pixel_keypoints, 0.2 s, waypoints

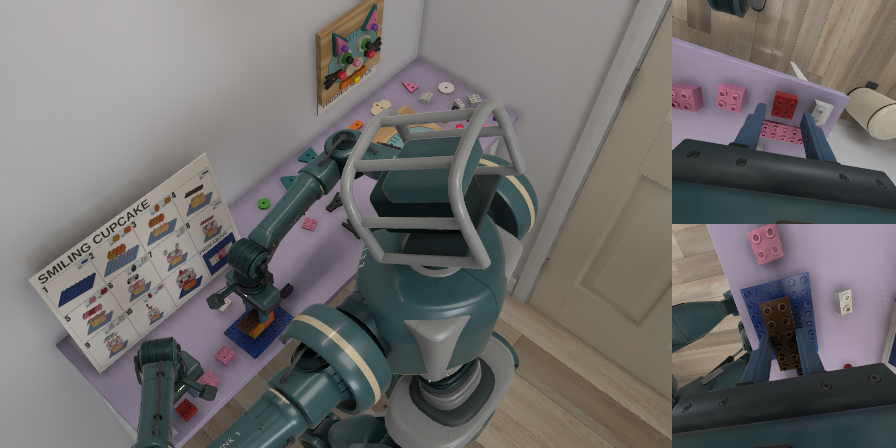R -168 188 1420, -1 60 80, -77 -52 37, 31. L -304 354 1316, 0 60 80, -61 64 -47, 44. Base. Camera 1322, 0 -59 -81

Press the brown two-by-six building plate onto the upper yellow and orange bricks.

R416588504425636507417628499 L335727500 B500500500
